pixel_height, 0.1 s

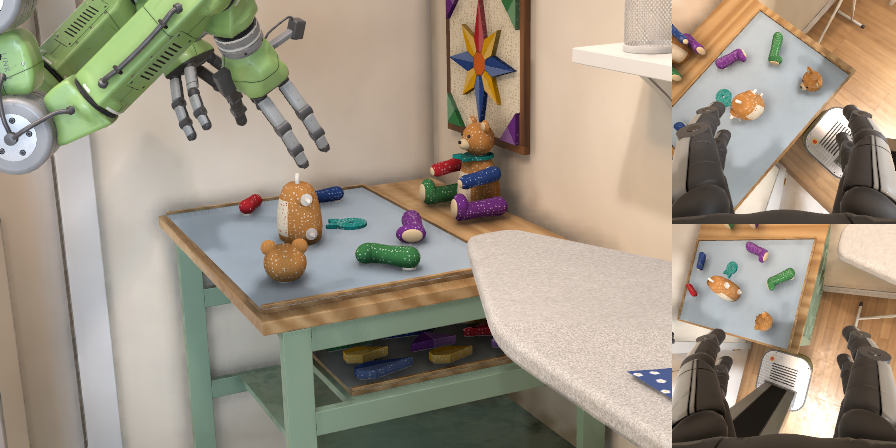R -90 295 1506, 25 84 48, 59 26 -77, 126, tips 18 -74 147, 18 74 147, -18 74 147, -18 -74 147. L -198 322 1800, 50 85 -16, -47 11 -88, 126, tips 18 74 147, 18 -74 147, -18 -74 147, -18 74 147. Base. Camera 577, -1 28 96, 100 4 0

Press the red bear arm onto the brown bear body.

R279129281 L222114254 B500500500
